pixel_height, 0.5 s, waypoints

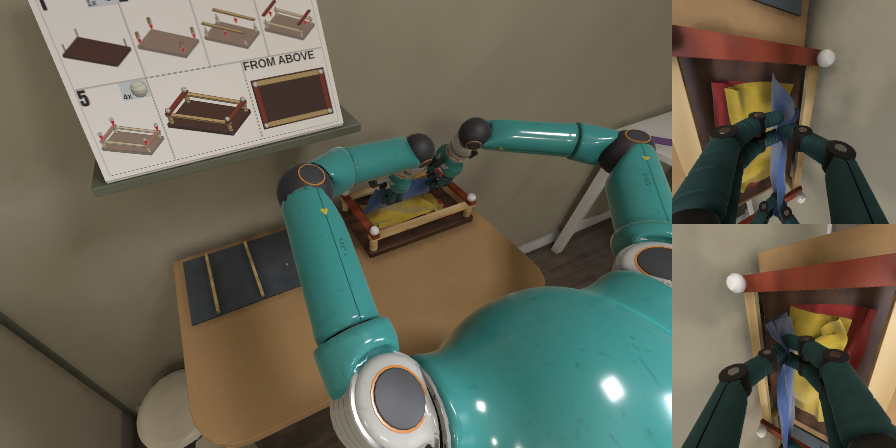R 265 604 812, -19 88 45, 37 48 -79, 0, tips 0 -5 147, 12 6 148, -12 6 147. L 115 591 740, -20 85 48, -35 -52 78, 0, tips 0 5 143, 12 -8 145, -12 -9 145. Base. Camera 719, -2 69 72, 100 3 0

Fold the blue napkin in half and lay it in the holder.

R429176115505500503500t500517491i500485493m500488495 L380188128506500503500t500494497i500506498m500507497 B500500500
